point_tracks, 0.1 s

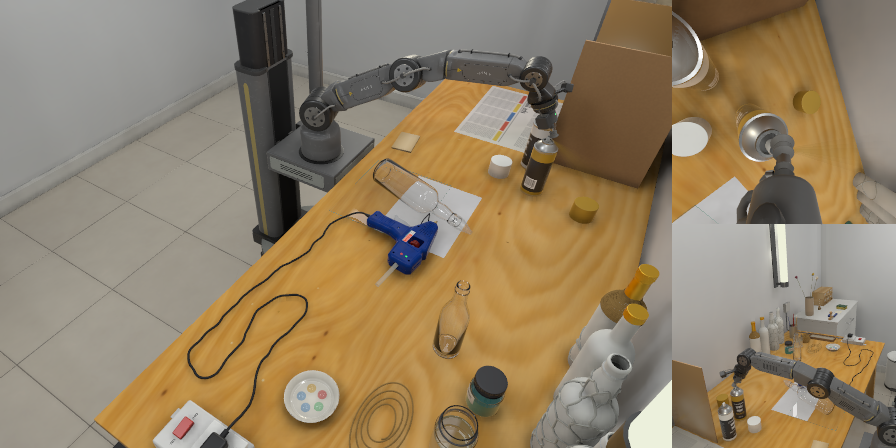R 616 -241 1321, 46 77 44, 61 8 -79, 40. Base. Camera 902, 0 -74 -67
0: (542.9, 99.4, 1.268)
1: (544.0, 138.0, 1.344)
2: (564.9, 136.6, 1.297)
base: (0.000, 0.000, 0.000)

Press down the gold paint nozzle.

0: (542.1, 104.0, 1.276)
1: (543.1, 142.0, 1.352)
2: (563.9, 140.9, 1.305)
